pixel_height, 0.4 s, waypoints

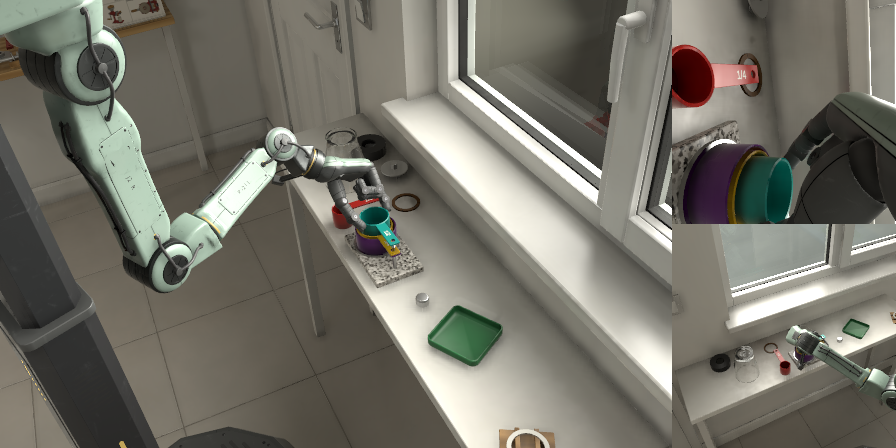R -28 968 1211, 46 76 -47, 72 0 70, 39, tips 20 17 149, 20 96 150, 8 54 76, -14 52 68. Base. Camera 1064, -7 63 77, 99 11 0

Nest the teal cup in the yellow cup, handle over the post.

R372214093501502500485t501515499i502486499m500500500r500499500 B500500500
